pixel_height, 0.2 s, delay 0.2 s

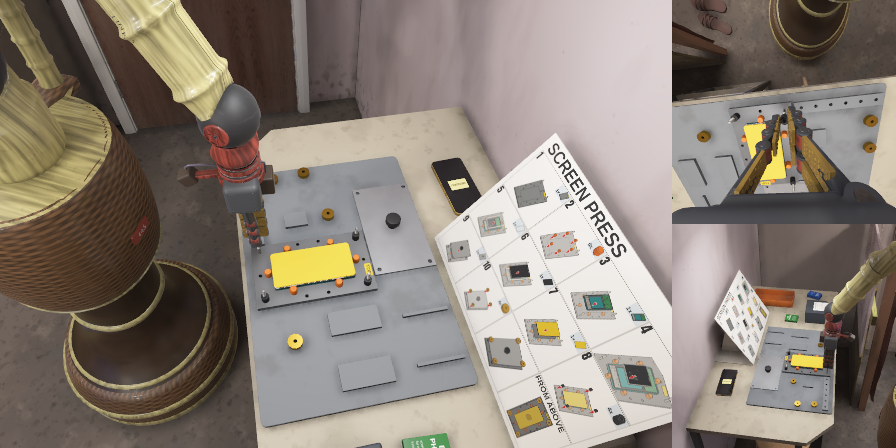R -132 694 464, 0 100 0, -12 0 99, 11. Base. Camera 779, 1 82 58, 100 -2 0

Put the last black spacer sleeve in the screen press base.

R255235077500516500496 B500500500
